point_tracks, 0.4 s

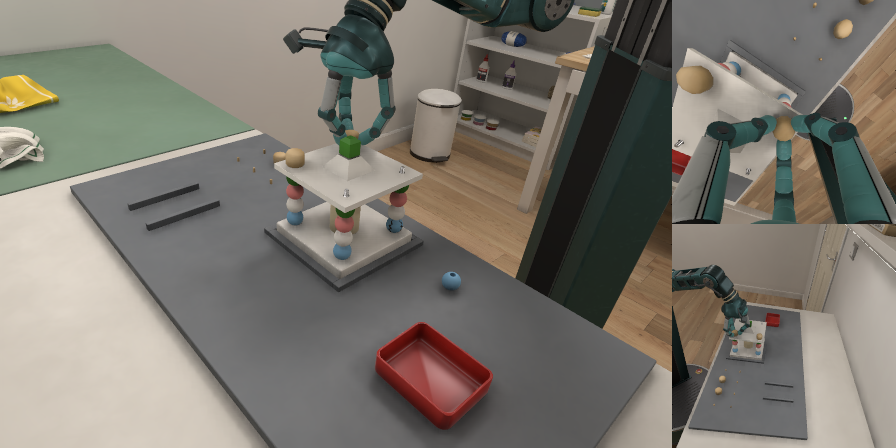R 23 -134 694, -5 83 56, 71 -36 60, 20, tips 0 -19 152, 16 9 152, -16 9 152. Base. Camera 429, 5 -83 -56
0: (356.8, 47.9, 0.627)
1: (340.9, 135.4, 0.682)
2: (359.7, 128.8, 0.706)
3: (0.000, -0.019, 0.152)
4: (0.016, 0.009, 0.152)
5: (-0.016, 0.009, 0.152)
base: (0.000, 0.000, 0.000)

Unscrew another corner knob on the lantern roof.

0: (356.8, 47.9, 0.627)
1: (351.5, 135.5, 0.684)
2: (349.5, 128.8, 0.704)
3: (0.000, -0.007, 0.146)
4: (0.000, 0.000, 0.142)
5: (-0.001, 0.001, 0.143)
